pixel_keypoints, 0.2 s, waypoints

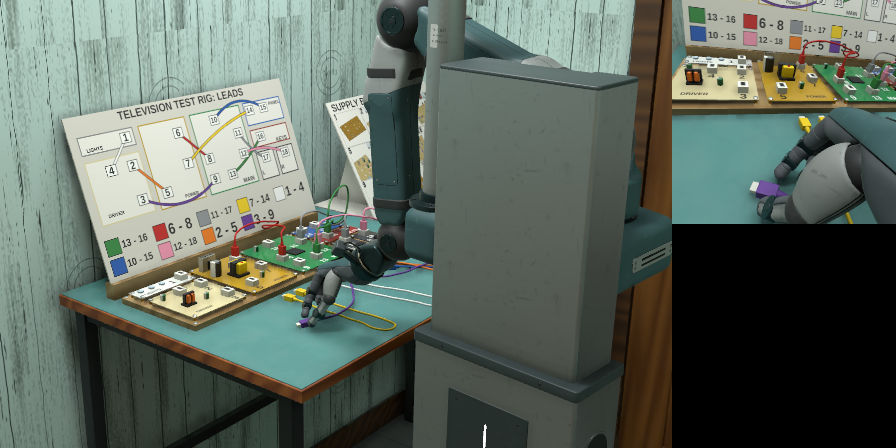R -46 161 1687, -50 86 10, -33 -29 90, 11, tips 15 28 125, 15 65 125, 7 43 74. Base. Camera 698, 0 -95 -31

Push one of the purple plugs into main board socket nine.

R507554502476645500471633503t500500500i499501500m500500500 B500500500
